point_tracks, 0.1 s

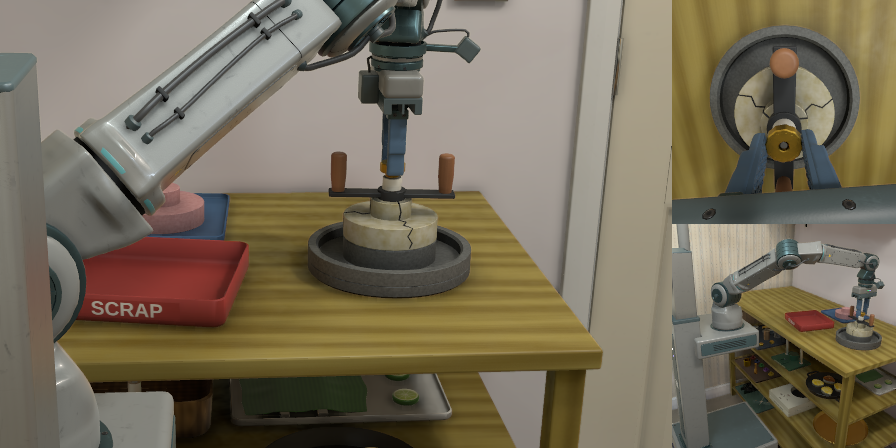R 71 -79 1409, -3 94 33, 12 33 -94, 30. Base. Camera 519, 2 -95 -32
0: (395.9, 65.9, 1.370)
1: (388.4, 154.9, 1.433)
2: (395.0, 165.9, 1.386)
base: (0.000, 0.000, 0.000)

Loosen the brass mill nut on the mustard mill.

0: (398.3, 65.5, 1.369)
1: (383.9, 156.3, 1.423)
2: (403.7, 164.0, 1.392)
